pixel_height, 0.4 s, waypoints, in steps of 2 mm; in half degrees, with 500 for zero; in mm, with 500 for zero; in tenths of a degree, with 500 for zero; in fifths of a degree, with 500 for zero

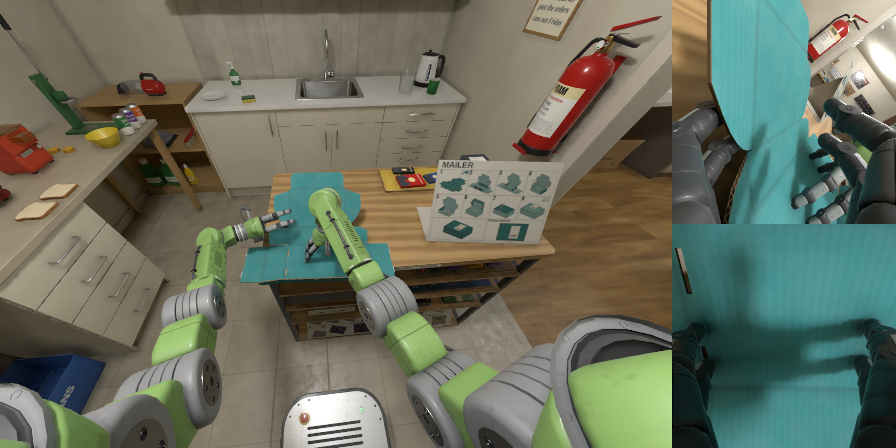R -29 676 458, 0 100 0, -100 0 -9, 126, tips 19 -75 146, 18 75 146, -18 75 146, -18 -75 146. L -180 602 568, 86 9 49, 38 -75 -54, 69, tips 18 42 147, 18 -44 147, -18 -43 147, -18 41 147. Base. Head -6 48. Camera 1550, 0 74 67, 100 0 0

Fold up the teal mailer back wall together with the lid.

R327256431502500500493t498504501i500496501m500498500r500504502 L286223477521519516482t500500500i500508499m500504499r500500500 B500500500 E499500
